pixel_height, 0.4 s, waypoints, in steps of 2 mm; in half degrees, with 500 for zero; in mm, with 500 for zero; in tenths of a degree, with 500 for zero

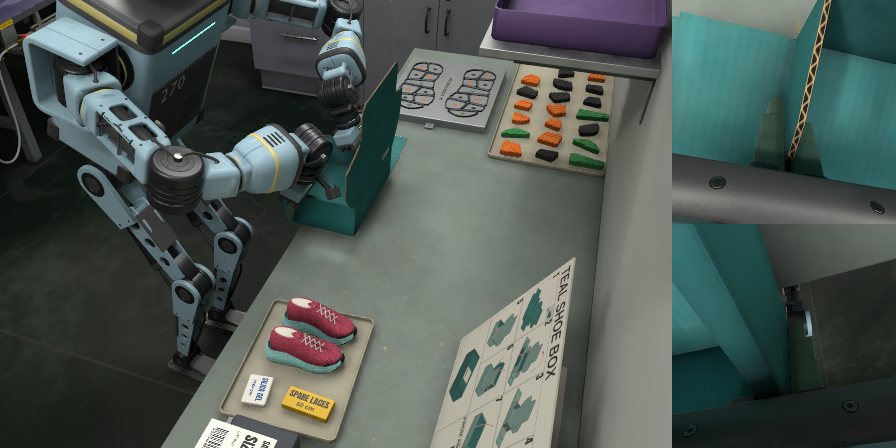R -130 927 1123, -27 96 12, -39 0 -92, 10. L 51 933 1314, 36 92 -15, -39 0 -92, 2. Base. Camera 1751, -2 65 76, 100 3 0

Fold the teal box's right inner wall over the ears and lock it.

R291214410502501506495 L365167406499501499512 B500500500
